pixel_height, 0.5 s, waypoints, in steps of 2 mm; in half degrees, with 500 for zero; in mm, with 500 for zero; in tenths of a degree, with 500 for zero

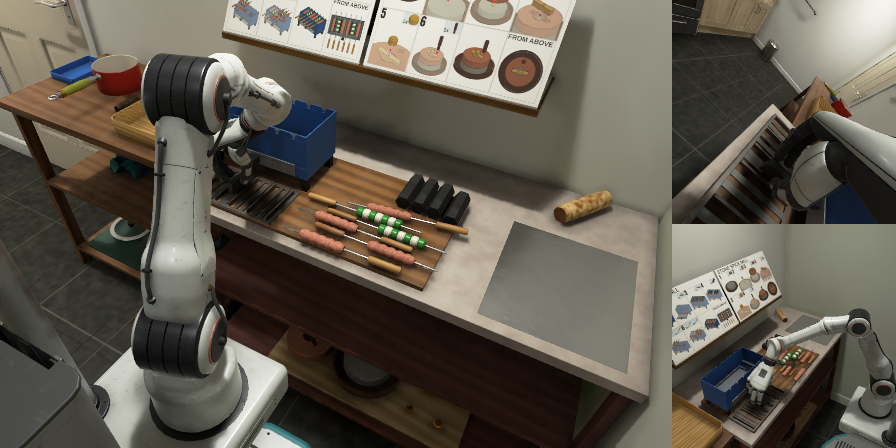R -249 762 1040, 7 99 16, -92 0 39, 29, tips 21 42 176, 33 91 178, 8 92 178, -14 57 94, -30 55 85. Base. Camera 1678, 2 66 75, 100 -3 0

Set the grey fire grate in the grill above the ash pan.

R235179452501500500499t500500500i500500500r500500500l500500500 B500500500
